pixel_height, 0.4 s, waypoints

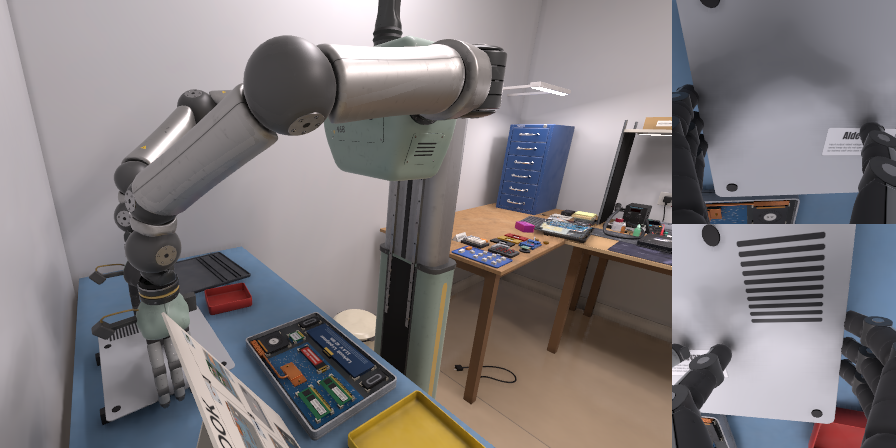R -404 416 616, 8 99 -12, -61 14 78, 90, tips 0 -55 145, 23 53 146, 0 53 146, -23 53 146. L -296 416 478, -6 100 8, -62 -10 78, 126, tips 0 76 145, 23 -74 147, 0 -74 147, -23 -74 147. Base. Camera 482, 1 28 96, 100 -3 0

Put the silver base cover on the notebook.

R193309068499500499485t500500500i500494501m500493501r500493501 L215346068501501501490t500500500i500507502m500506502r500507502 B500500500
